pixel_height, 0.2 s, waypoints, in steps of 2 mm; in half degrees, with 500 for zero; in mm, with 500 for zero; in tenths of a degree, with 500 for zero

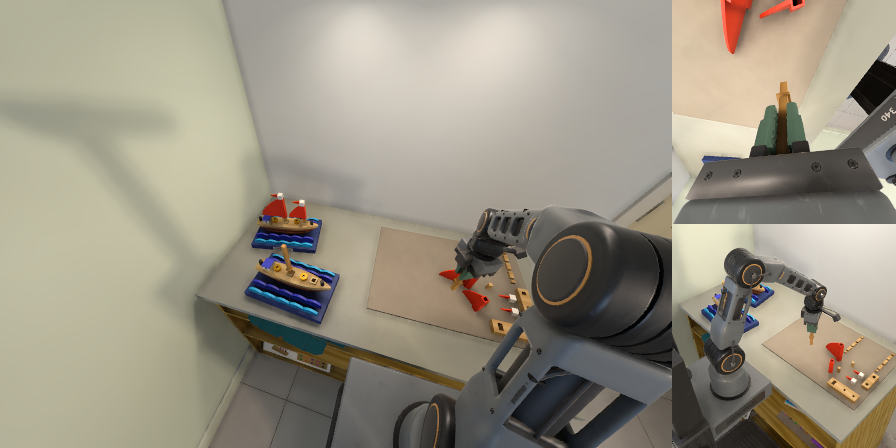R 365 548 346, 1 100 0, 18 0 -98, 11. Base. Camera 1556, 0 71 70, 100 0 0

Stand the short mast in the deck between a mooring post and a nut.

R445269505500485501489 B500500500
